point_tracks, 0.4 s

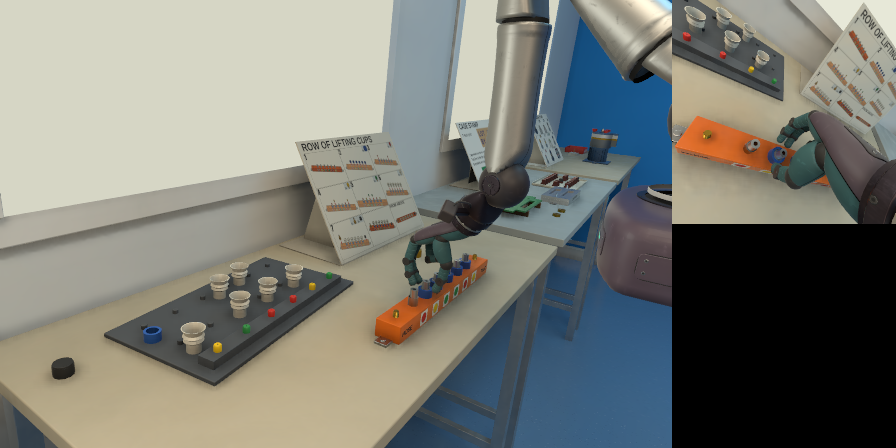R 166 107 898, -6 95 29, -66 -26 71, 32, tips 14 23 124, 24 70 125, 6 70 125, -10 41 58, -22 41 53. Base. Camera 418, 6 -95 -29
0: (432.8, 218.9, 0.863)
1: (436.2, 285.9, 0.880)
2: (414.1, 276.3, 0.917)
3: (0.014, 0.023, 0.124)
4: (0.024, 0.070, 0.125)
5: (0.006, 0.070, 0.125)
6: (-0.010, 0.041, 0.058)
7: (-0.022, 0.041, 0.053)
base: (0.000, 0.000, 0.000)

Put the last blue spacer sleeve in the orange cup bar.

0: (390.2, 206.6, 0.827)
1: (395.6, 276.9, 0.843)
2: (372.6, 267.1, 0.880)
3: (0.014, 0.022, 0.124)
4: (0.024, 0.071, 0.125)
5: (0.006, 0.072, 0.125)
6: (-0.010, 0.040, 0.064)
7: (-0.021, 0.039, 0.058)
